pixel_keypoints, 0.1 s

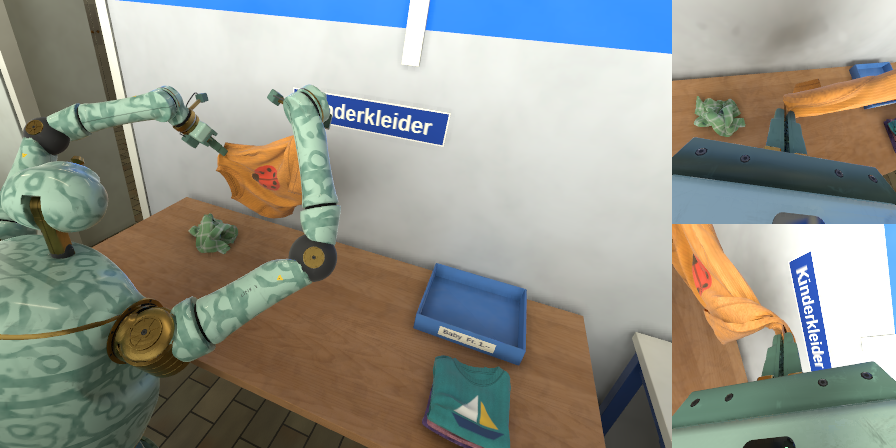R -53 -253 957, 2 -13 99, 23 -96 -13, 2. L -338 -218 1134, 47 42 78, 69 38 -62, 3. Base. Camera 1665, 6 -86 -51

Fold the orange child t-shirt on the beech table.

R477353530480366526481356527 L360363522391401523389399518 B500500500
